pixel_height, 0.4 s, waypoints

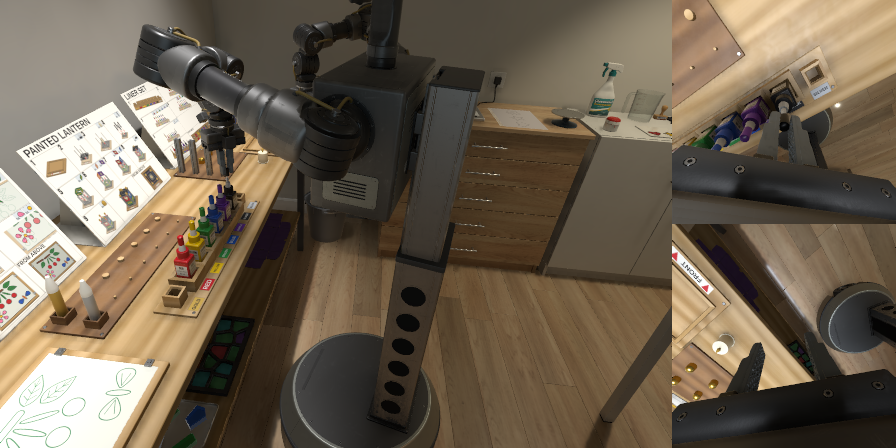R -88 494 1443, 0 100 0, 86 0 -51, 50. L -290 513 1073, 0 100 0, 78 0 63, 12. Base. Camera 668, 3 54 84, 100 -5 0

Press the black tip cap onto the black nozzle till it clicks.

R304122174 L226174136500500500488 B500500500
